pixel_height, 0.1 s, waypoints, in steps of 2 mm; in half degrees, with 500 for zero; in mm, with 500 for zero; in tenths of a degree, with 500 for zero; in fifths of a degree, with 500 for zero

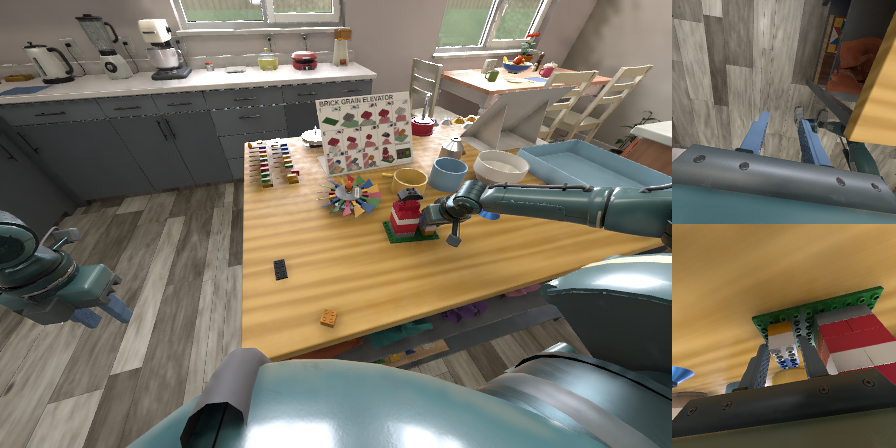R 293 495 517, -6 87 49, -99 0 -12, 41. L -409 407 181, -1 100 0, 98 1 18, 41. Base. Head -20 44. Camera 1338, 0 69 72, 100 0 0

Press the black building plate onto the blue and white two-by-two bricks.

R433211445 L108317465500499500500 B500500500 E501500
